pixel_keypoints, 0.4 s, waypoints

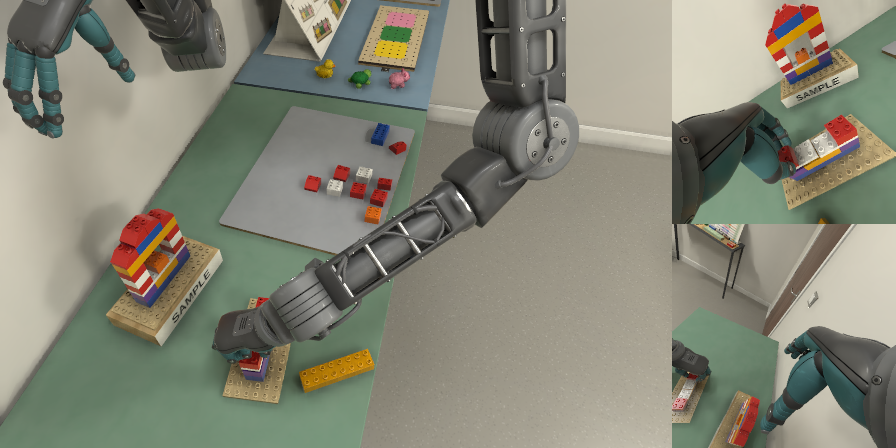R -288 -147 550, 0 64 77, -47 68 -56, 96, tips 15 -12 123, 21 106 124, 4 106 125, -13 107 122. L -139 205 766, 0 63 77, 99 9 -8, 25, tips 14 -26 124, 23 -66 125, 6 -66 125, -10 -43 56. Base. Camera 800, 0 -64 -77

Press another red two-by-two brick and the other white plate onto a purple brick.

R205157500 L403636508424689509407685507t506461483i497521492m499518492r500500500 B500500500
